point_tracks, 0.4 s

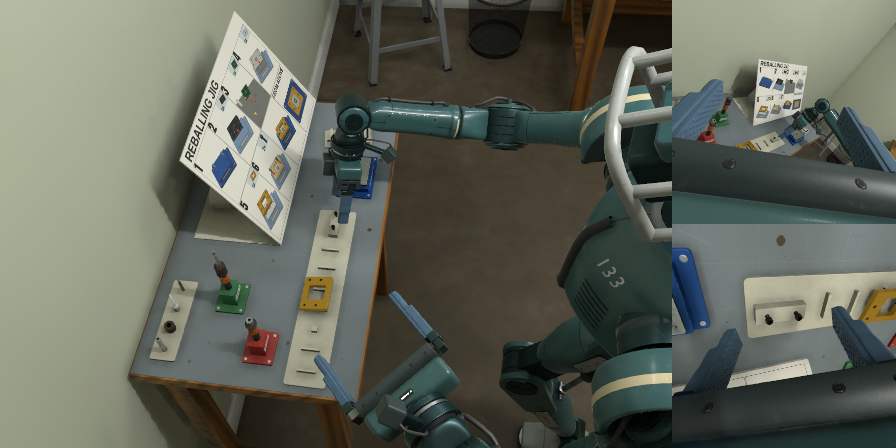R 9 -42 1466, -10 79 60, 12 61 -78, 87. L 31 135 875, -53 -62 58, 76 -65 0, 110. Base. Camera 1240, -9 -57 -82
0: (345.8, 152.7, 1.393)
1: (336.0, 187.5, 1.507)
2: (342.7, 218.1, 1.424)
10: (418.8, 408.5, 0.805)
11: (400.9, 298.7, 0.875)
12: (320.1, 367.1, 0.875)
base: (0.000, 0.000, 0.000)

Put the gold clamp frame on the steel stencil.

0: (341.5, 172.8, 1.364)
1: (314.0, 206.8, 1.465)
2: (352.7, 234.0, 1.417)
10: (418.7, 408.3, 0.806)
11: (400.9, 298.5, 0.875)
12: (320.1, 367.0, 0.875)
